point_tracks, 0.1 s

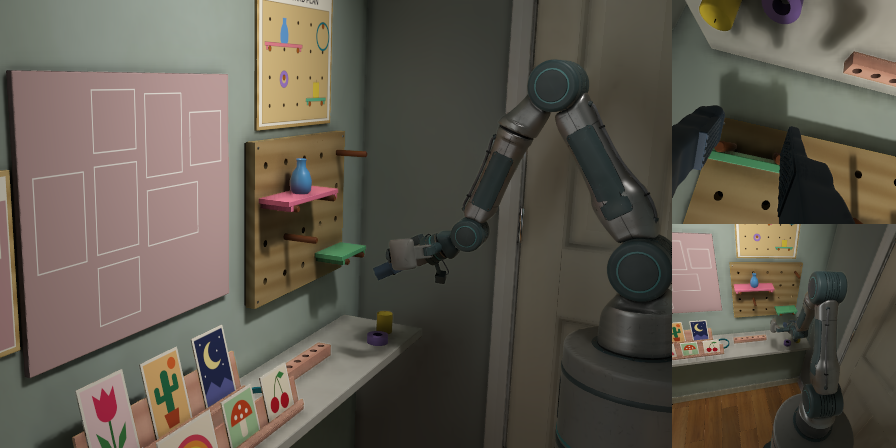R 109 117 1840, -79 39 47, -47 12 -88, 56. Base. Camera 665, 2 -98 -19
0: (421.7, 252.9, 1.783)
1: (386.3, 268.5, 1.873)
2: (373.3, 273.9, 1.807)
base: (0.000, 0.000, 0.000)

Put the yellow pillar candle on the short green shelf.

0: (428.7, 272.6, 1.810)
1: (394.9, 285.2, 1.905)
2: (380.8, 291.1, 1.841)
